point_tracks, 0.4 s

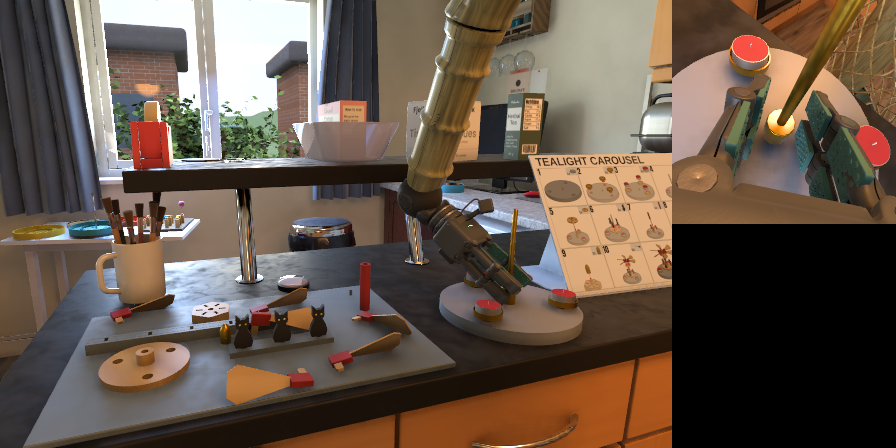R 299 105 731, 59 69 -42, -69 15 -71, 36. Base. Camera 311, 0 -98 -21
0: (458.9, 234.8, 0.782)
1: (514.7, 279.6, 0.751)
2: (501.9, 287.9, 0.711)
base: (0.000, 0.000, 0.000)

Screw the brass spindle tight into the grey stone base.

0: (454.1, 237.7, 0.765)
1: (510.9, 279.0, 0.755)
2: (505.8, 288.8, 0.708)
